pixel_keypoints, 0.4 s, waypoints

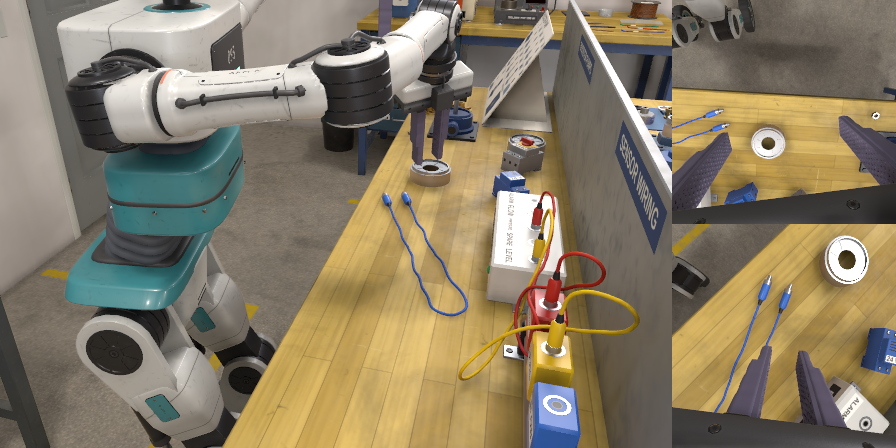R 169 -130 1077, 5 71 71, 93 -29 23, 30. L 104 -387 1268, 0 88 48, 7 -47 88, 128. Base. Camera 548, 0 -88 -48

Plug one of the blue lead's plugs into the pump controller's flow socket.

R589371555564426572588423567 L548149500
